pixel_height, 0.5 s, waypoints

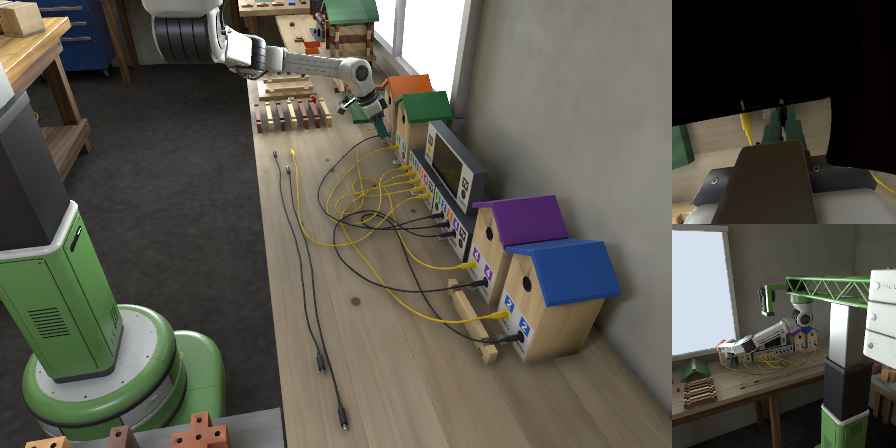R 148 661 1389, 42 91 8, 19 0 -98, 11. Base. Camera 712, 0 60 80, 100 0 0

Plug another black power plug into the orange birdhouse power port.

R383131051501500499489 B500500500
